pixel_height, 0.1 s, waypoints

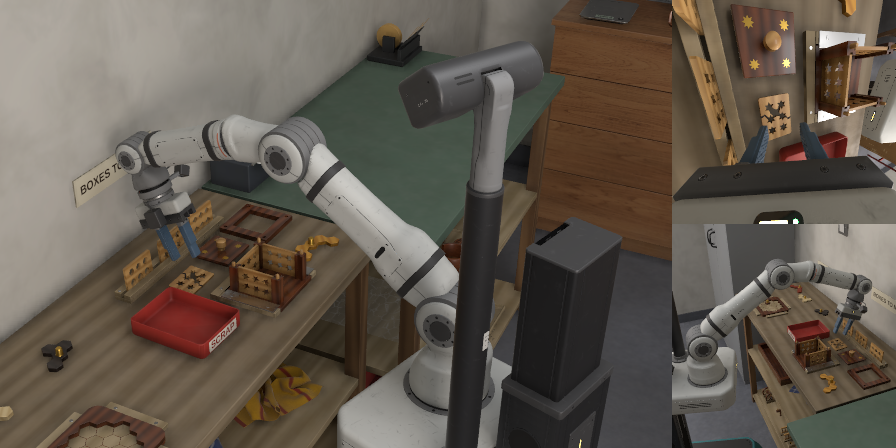R -302 1097 1713, 36 92 -18, 82 -40 -40, 44. Base. Camera 1167, 0 51 86, 100 -1 0

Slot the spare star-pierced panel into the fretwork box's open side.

R181240092499500498480 B499500500
